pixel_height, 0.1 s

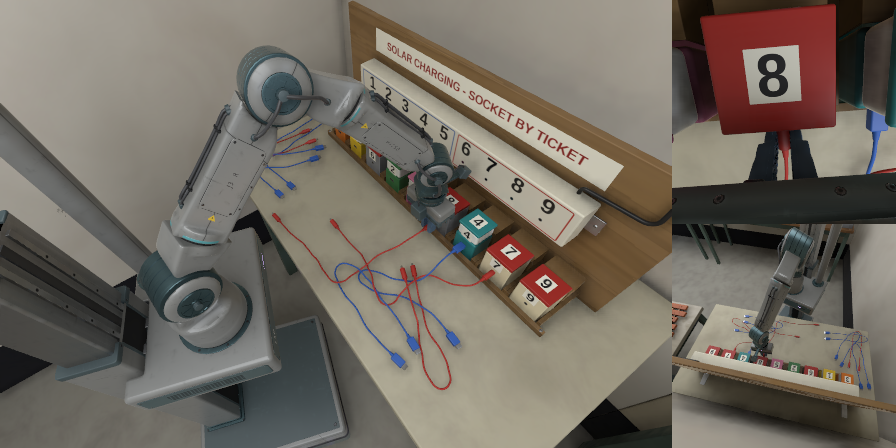R 158 732 521, 7 100 5, 55 0 -84, 12. Base. Camera 784, -8 80 59, 99 10 0

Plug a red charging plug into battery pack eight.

R430223051500500500488 B500500500
